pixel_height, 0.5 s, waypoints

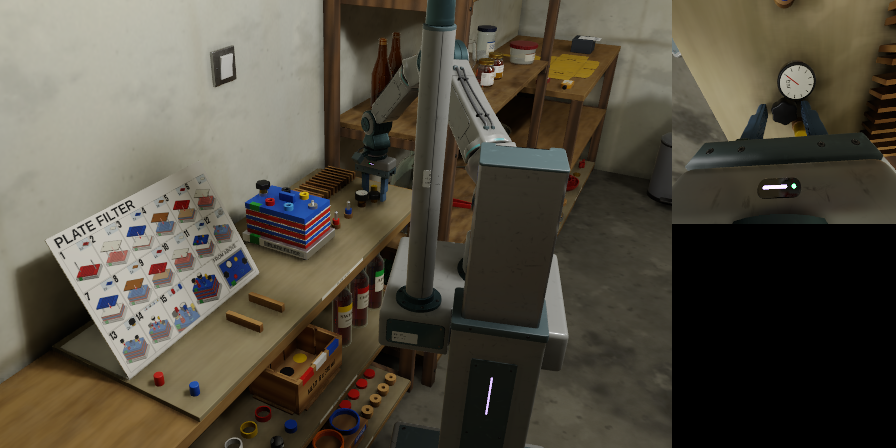R 113 798 1641, 0 100 0, -83 0 56, 48. Base. Camera 833, 0 48 88, 100 0 0

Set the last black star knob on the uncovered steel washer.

R374190047500500500452 B500500500
